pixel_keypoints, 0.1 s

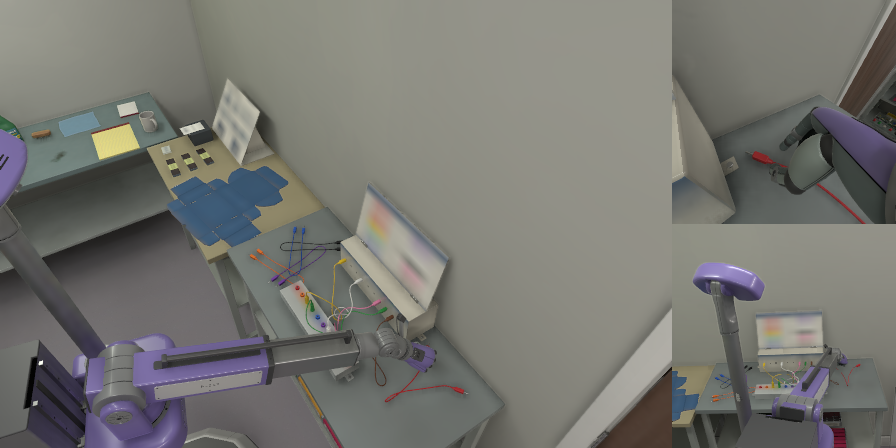R 288 420 1487, 19 28 94, 91 30 -27, 8, tips 15 29 122, 15 67 123, 7 36 87, -9 31 79, -18 32 70. Base. Camera 1392, -3 -71 -70

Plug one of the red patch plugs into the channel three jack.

R587690501582687502593694500t500500500i500500500m500499500r500500499l500500500 B500500500
